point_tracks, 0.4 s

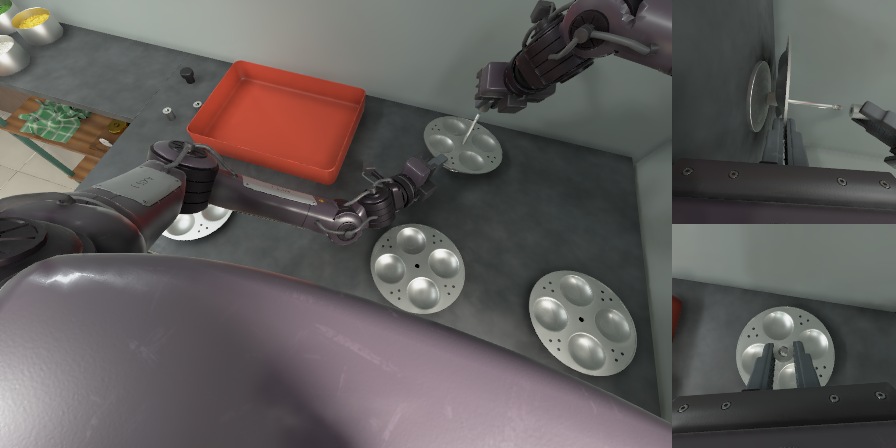R 304 -244 602, 4 -7 100, 100 6 -3, 20. L 235 -141 680, 74 -52 41, 11 -52 -85, 2. Base. Camera 1367, 0 -44 -90
0: (521.8, 76.2, 0.483)
1: (477.0, 100.4, 0.603)
2: (497.2, 101.3, 0.601)
10: (404.6, 185.6, 0.631)
11: (441.1, 157.0, 0.671)
12: (437.2, 163.7, 0.690)
base: (0.000, 0.000, 0.000)

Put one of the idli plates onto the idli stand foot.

0: (518.1, 80.2, 0.492)
1: (479.6, 103.3, 0.612)
2: (489.7, 103.8, 0.611)
10: (404.0, 186.9, 0.635)
11: (443.6, 152.6, 0.660)
12: (433.3, 170.6, 0.710)
